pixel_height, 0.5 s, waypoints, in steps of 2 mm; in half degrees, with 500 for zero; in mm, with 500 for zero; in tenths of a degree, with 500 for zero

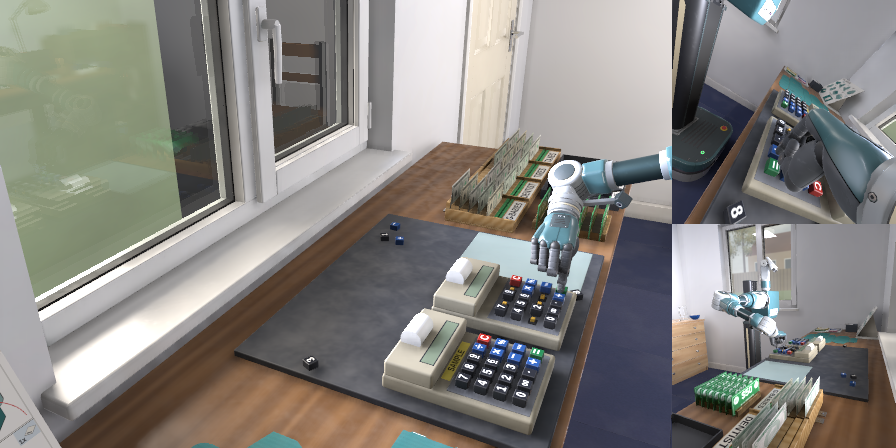R 415 586 990, -8 94 -33, -48 -33 -81, 0, tips 21 44 80, 17 48 124, 6 44 74, -10 40 66, -22 38 60. Base. Camera 1413, -1 42 91, 100 1 0

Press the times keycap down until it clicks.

R552281415500500500500t501502501i500501500m500500500r500500500l500500500 B500500500
